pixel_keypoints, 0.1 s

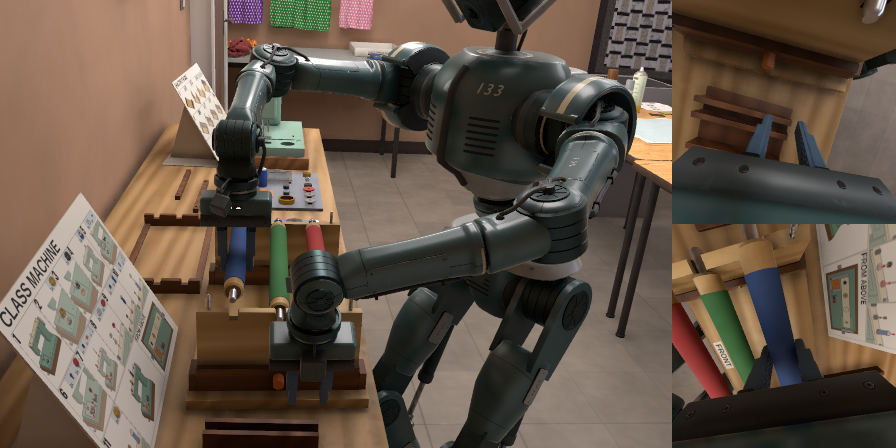R -164 65 1117, -5 93 37, -100 -2 -10, 31. L -39 237 945, -8 80 59, 99 2 11, 32. Base. Camera 651, 5 -93 -37

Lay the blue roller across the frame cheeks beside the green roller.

R400458501407559500395558503 L476660500 B500500500
